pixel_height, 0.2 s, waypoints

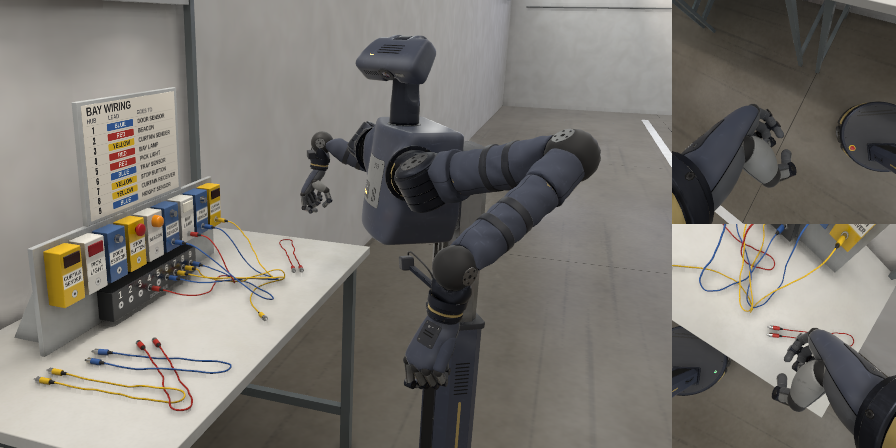R -35 594 2115, 48 84 -25, -83 53 20, 10, tips 17 29 106, 17 65 108, 6 43 74, -10 40 66, -21 39 60. L 183 594 1055, 34 84 43, 67 -53 51, 11, tips 17 -29 107, 18 -65 107, 7 -44 74, -10 -41 66, -21 -39 59. Base. Camera 803, 1 29 96, 100 -2 0

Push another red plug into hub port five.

R321210209500501500501t499499500i500500500m499500500r500500500l500500500 L432374210500501500499t499499499i500499499m500500500r500500500l500500500 B555500500
